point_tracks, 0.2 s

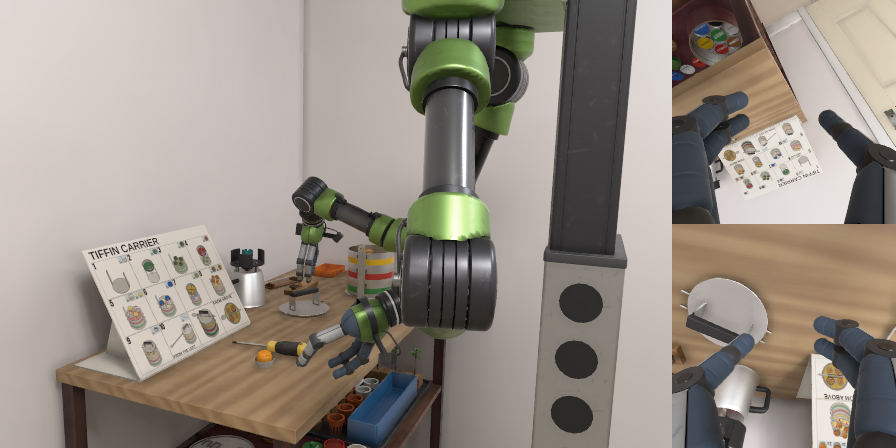R -76 133 1599, -12 97 19, -20 17 -97, 56, tips 0 -37 145, 12 35 147, -12 36 147. L -24 238 1004, -66 67 33, -65 -31 -69, 66, tips 0 42 146, 12 -41 147, -12 -40 147. Base. Camera 1342, 2 -99 -15
0: (311.9, 229.1, 1.576)
1: (310.4, 268.5, 1.636)
2: (303.5, 275.4, 1.563)
3: (0.000, -0.037, 0.145)
4: (0.012, 0.035, 0.147)
5: (-0.012, 0.036, 0.147)
10: (369.0, 318.9, 0.964)
11: (303.8, 358.2, 0.974)
12: (337.3, 365.4, 1.033)
13: (0.000, 0.042, 0.146)
14: (0.012, -0.041, 0.147)
15: (-0.012, -0.040, 0.147)
base: (0.000, 0.000, 0.000)

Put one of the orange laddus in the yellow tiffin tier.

0: (303.0, 238.7, 1.515)
1: (299.7, 279.6, 1.572)
2: (296.6, 287.3, 1.497)
3: (0.000, -0.038, 0.146)
4: (0.012, 0.036, 0.147)
10: (369.0, 318.8, 0.964)
11: (303.7, 358.1, 0.974)
12: (337.5, 365.3, 1.034)
15: (-0.012, -0.041, 0.147)
